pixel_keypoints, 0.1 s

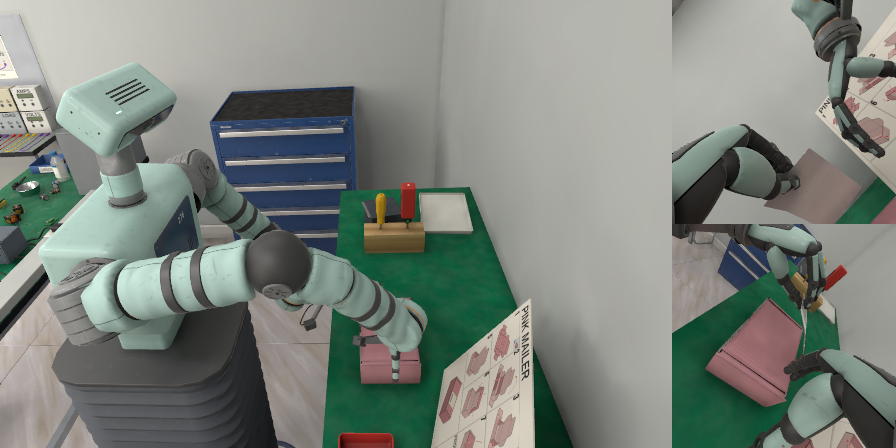R 133 283 987, 4 88 47, 25 -47 85, 81, tips 13 -10 103, 18 89 104, 4 90 105. L 101 176 1076, 85 44 27, -52 68 52, 0, tips 13 -36 104, 17 -45 105, 4 -44 104. Base. Camera 1745, -6 -84 -55

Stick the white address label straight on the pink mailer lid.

R563633501558727501565676501t500500500i500501501m499500500 L498585504t501489496i500508497m500505497 B500500500
